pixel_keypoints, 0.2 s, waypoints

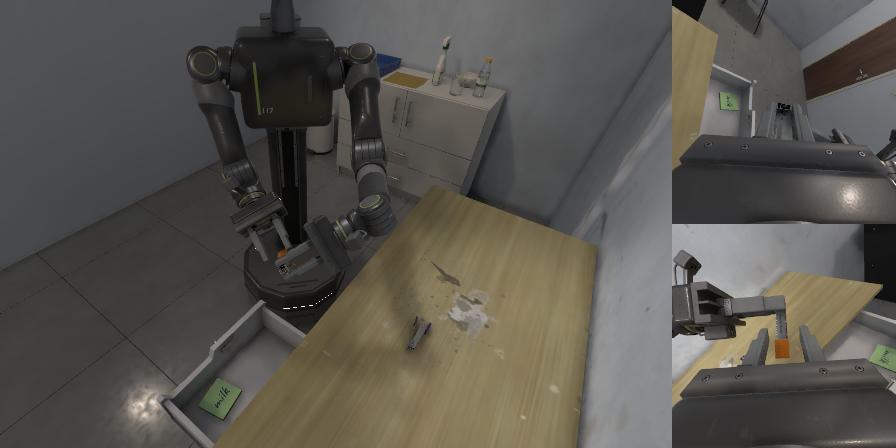R -125 57 700, 47 81 -36, -87 50 0, 42. L -99 87 655, -87 50 -1, -49 -86 -11, 20. Camera 900, 5 -75 -66

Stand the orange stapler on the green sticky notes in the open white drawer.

R423481488457538487432561487 L501519500445553501453575499
